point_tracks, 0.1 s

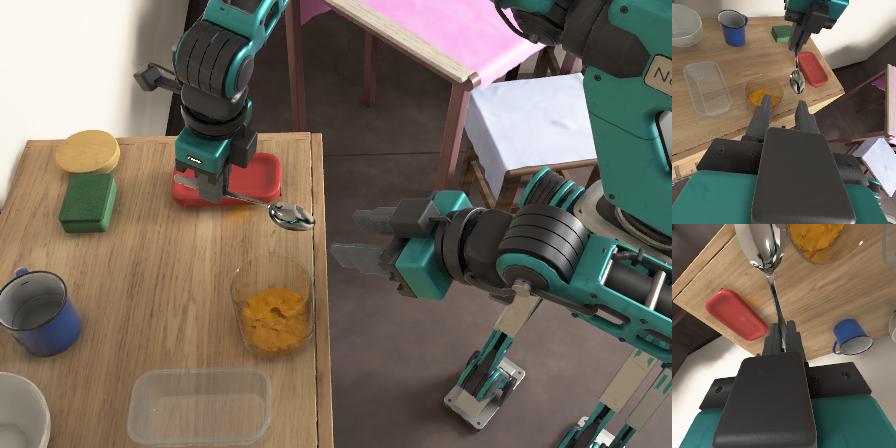R -151 -46 812, -16 54 82, -34 76 -56, 10. L 22 15 686, -70 -3 71, 50 -74 46, 36. Camera 777, 0 -62 -78
0: (213.5, 120.5, 0.713)
1: (218.3, 177.0, 0.820)
2: (207.7, 194.5, 0.804)
10: (450.6, 244.0, 0.600)
11: (368.9, 218.0, 0.699)
12: (342.9, 258.1, 0.673)

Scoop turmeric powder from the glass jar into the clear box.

0: (234.1, 123.6, 0.692)
1: (232.3, 180.6, 0.798)
2: (223.0, 192.0, 0.787)
10: (429.5, 253.0, 0.613)
11: (355.0, 218.1, 0.711)
12: (323.9, 253.1, 0.685)
